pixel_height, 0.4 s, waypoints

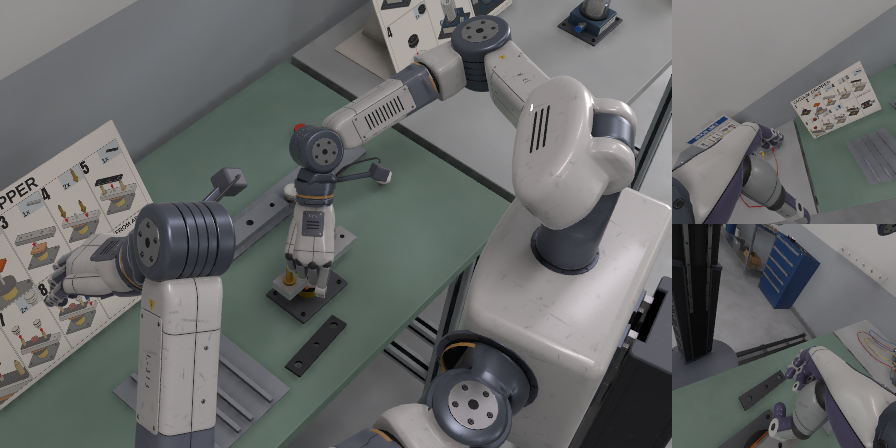R 60 1307 979, 10 99 -3, -11 -2 -99, 23, tips 16 21 108, 16 73 110, 6 43 73, -10 40 65, -21 39 59. L -177 887 620, 0 100 0, 87 0 -49, 96, tips 15 12 123, 21 -106 124, 4 -106 125, -13 -107 122, -28 -104 102. Base. Camera 1435, 5 76 64, 100 -6 0

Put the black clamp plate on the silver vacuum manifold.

R320307093500438506502t500498498i500502497m500500501r500500501l500500501 L121305548500500500500 B500500500
